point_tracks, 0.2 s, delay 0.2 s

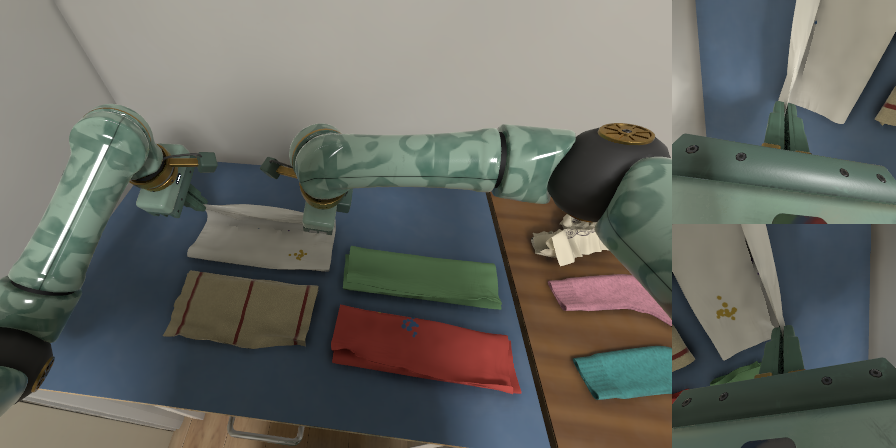R -25 -15 580, -5 30 95, 14 -94 31, 3. L -263 -40 589, 9 32 94, -13 94 -31, 3. Base. Head 0 52. Camera 1293, 0 -62 -79
0: (322.4, 189.4, 0.466)
1: (320.6, 220.7, 0.576)
2: (322.4, 209.6, 0.583)
10: (158.0, 172.7, 0.476)
11: (196.3, 207.9, 0.585)
12: (199.4, 197.0, 0.592)
base: (0.000, 0.000, 0.000)
head: (0.002, 0.907)

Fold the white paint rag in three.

0: (317.1, 218.8, 0.454)
1: (318.2, 235.9, 0.571)
2: (319.9, 223.2, 0.575)
10: (148.9, 203.6, 0.463)
11: (192.5, 225.4, 0.578)
12: (195.0, 212.9, 0.582)
head: (0.002, 0.908)
